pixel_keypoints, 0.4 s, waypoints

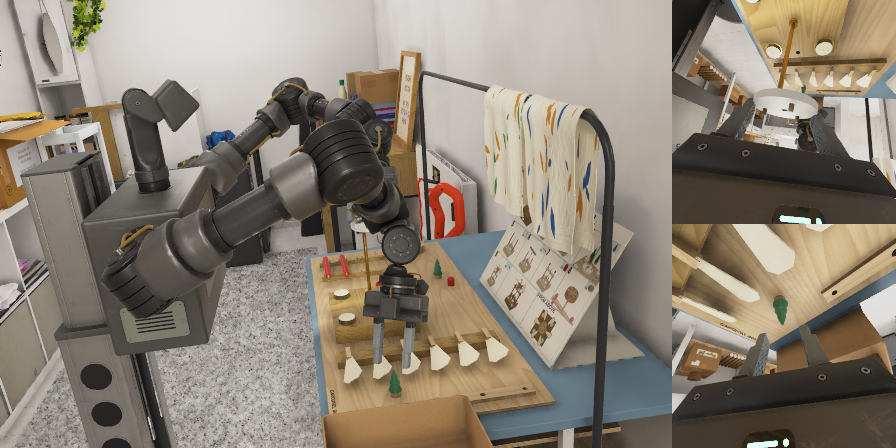R 102 247 1042, -8 99 -6, 90 5 -43, 44. L 75 -15 1298, -12 92 -38, 95 -1 -32, 76. Base. Camera 1407, -11 -94 -32

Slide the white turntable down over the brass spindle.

R560602500 L532423496545492497508492495 B500500500
